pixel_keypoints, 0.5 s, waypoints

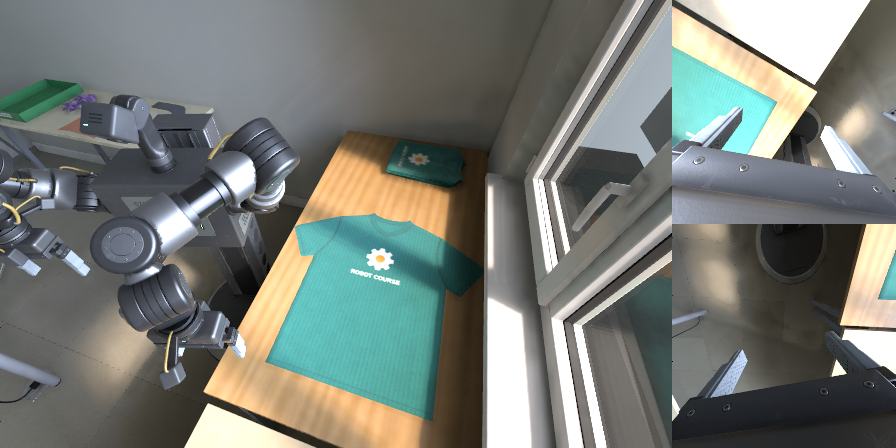R -635 104 693, 4 67 75, 100 0 -5, 110. L -240 239 578, 4 66 75, -100 0 5, 110. Base. Camera 963, -3 -66 -75

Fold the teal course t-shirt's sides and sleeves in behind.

R180517498196567498250568499 L350647500342684500408687500 B500500605
